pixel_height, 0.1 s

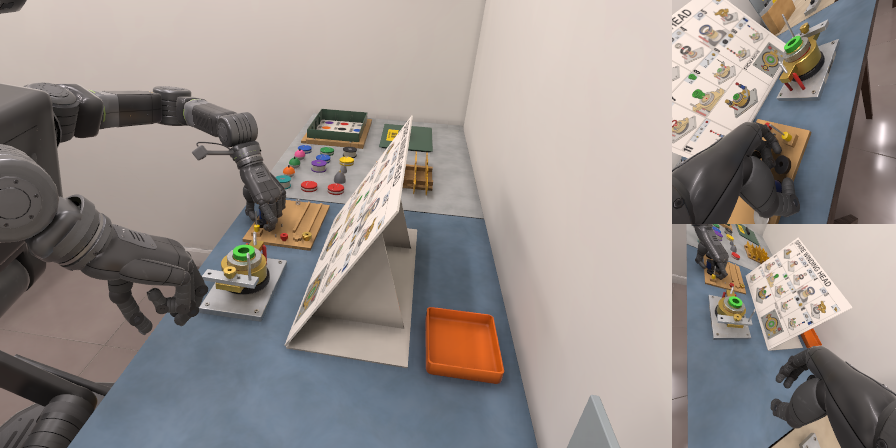R -192 370 414, 0 100 0, 82 0 57, 23, tips 15 28 124, 24 66 126, 6 66 125, -10 40 66, -21 39 59. L -151 529 900, 0 100 0, -64 0 77, 23, tips 16 -20 107, 17 -73 107, 6 -44 75, -10 -40 66, -21 -39 60. Base. Camera 533, 2 50 87, 100 -3 0

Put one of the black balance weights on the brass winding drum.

R161316163500500500501t500500500i500501500m500500500r500500500l500500500 L260226003500500500495t501495500i500505501m500500500r500500500l500500500
